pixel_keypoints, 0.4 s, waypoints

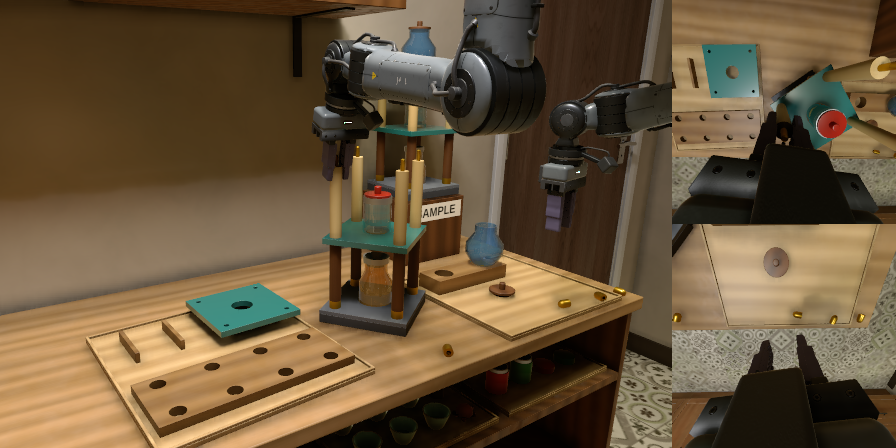R 452 -2 1101, -1 96 27, 74 -18 65, 36. L -1 -99 1034, -11 87 49, 91 -12 40, 22. Base. Camera 1292, 1 -96 -27

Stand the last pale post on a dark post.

R727410500 L506331500516420506482424494 B500500500
